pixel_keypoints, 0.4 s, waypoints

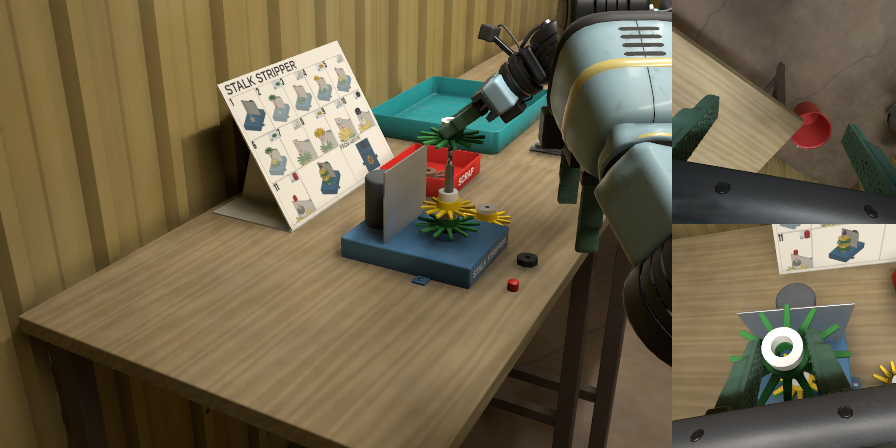R 187 -158 1246, -68 47 56, 39 -42 82, 38. L 252 -10 813, 2 91 42, -11 42 -90, 110. Base. Camera 629, -2 -91 -42

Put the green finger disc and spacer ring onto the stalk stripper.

R673325514612388526616382501 L751319500 B500500500
